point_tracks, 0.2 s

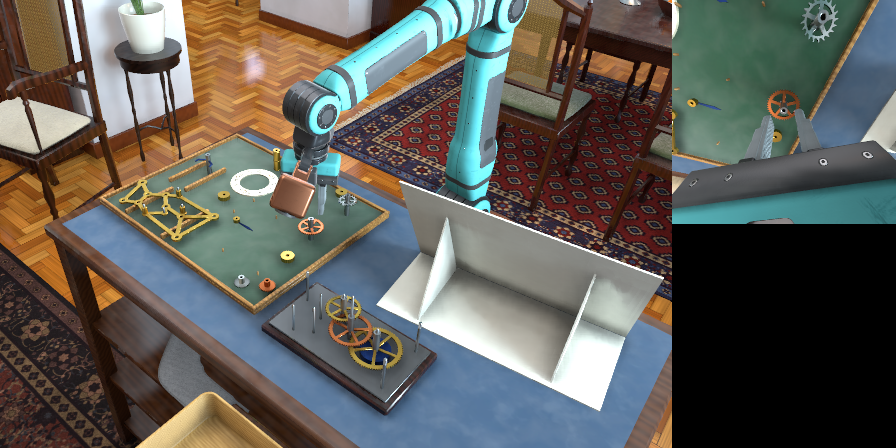R -52 -35 1226, -3 79 61, 99 10 -8, 31. Base. Camera 820, 3 -79 -61
0: (310.1, 155.7, 1.153)
1: (297.7, 204.7, 1.228)
2: (322.1, 207.1, 1.224)
base: (0.000, 0.000, 0.000)

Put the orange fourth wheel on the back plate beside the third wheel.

0: (310.0, 156.0, 1.155)
1: (298.2, 204.9, 1.229)
2: (321.1, 207.1, 1.226)
